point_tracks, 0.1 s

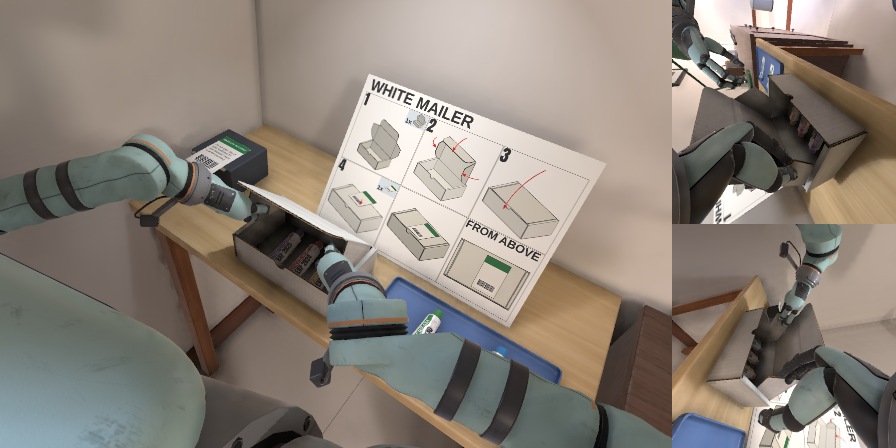R 17 84 596, 27 27 93, -52 -77 37, 46, tips 13 10 104, 18 68 105, 4 69 105. L -146 -25 724, 19 2 98, -91 -38 19, 0, tips 11 -34 103, 16 -43 104, 2 -46 104. Base. Camera 1384, 7 -71 -70
0: (321.9, 267.2, 0.485)
1: (359.2, 300.8, 0.584)
2: (334.6, 263.2, 0.608)
3: (0.013, 0.010, 0.104)
4: (0.018, 0.068, 0.105)
5: (0.004, 0.069, 0.105)
10: (218.6, 204.2, 0.606)
11: (245.9, 206.4, 0.725)
12: (255.9, 210.6, 0.722)
13: (0.011, -0.034, 0.103)
14: (0.016, -0.043, 0.104)
15: (0.002, -0.046, 0.104)
base: (0.000, 0.000, 0.000)

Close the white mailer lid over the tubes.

0: (353.6, 272.9, 0.478)
1: (368.3, 306.0, 0.584)
2: (349.6, 263.6, 0.602)
5: (0.004, 0.068, 0.105)
10: (218.9, 204.5, 0.606)
11: (246.0, 206.6, 0.726)
12: (256.0, 210.8, 0.722)
13: (0.015, -0.058, 0.090)
14: (0.017, -0.028, 0.097)
15: (0.004, -0.038, 0.100)
